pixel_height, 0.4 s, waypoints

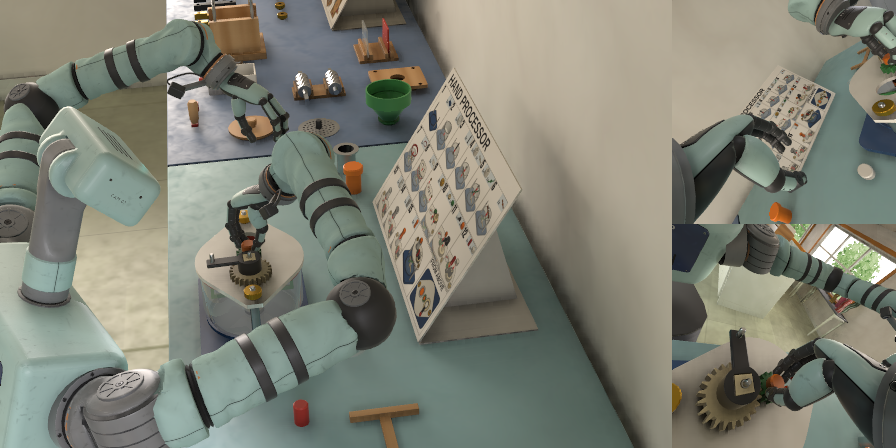R -172 933 1385, -7 100 -2, -79 -4 61, 15, tips 14 24 104, 20 52 105, 6 51 105. L -156 877 1627, 24 97 -10, -89 26 37, 38, tips 13 -14 104, 20 -64 105, 5 -65 105. Base. Camera 1082, -2 55 84, 100 4 0

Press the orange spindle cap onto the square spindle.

R247244145499500499485t501520493i498489496m499491496 L264134206500500500499t501500500i500500500 B500500500
